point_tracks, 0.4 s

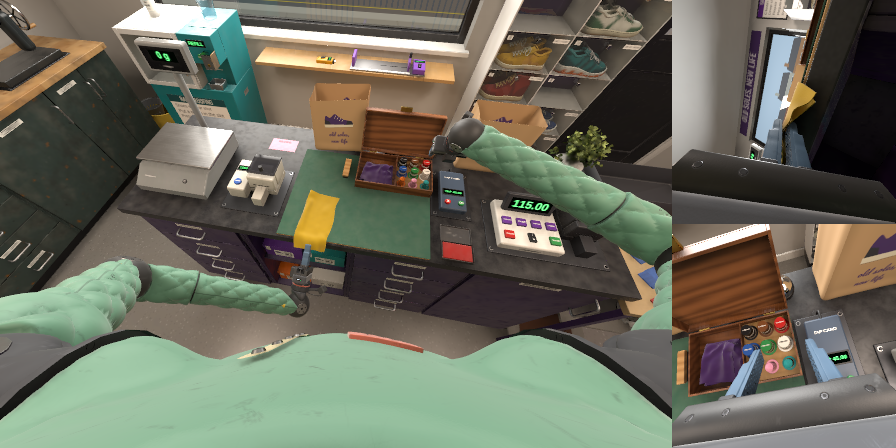R 370 -244 861, 11 -5 99, 98 17 -10, 59. L -100 85 887, 19 -98 2, 10 4 99, 7. Base. Head 0 58. Camera 1680, 0 -53 -85
0: (453.1, 143.9, 0.742)
1: (429.0, 151.8, 0.865)
2: (452.1, 154.9, 0.857)
10: (301.1, 279.4, 0.885)
11: (308.2, 246.4, 0.901)
12: (306.6, 246.8, 0.874)
base: (0.000, 0.000, 0.000)
head: (-0.002, 1.010)

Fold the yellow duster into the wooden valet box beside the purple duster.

10: (301.6, 278.9, 0.891)
11: (308.4, 246.2, 0.904)
12: (307.1, 246.5, 0.882)
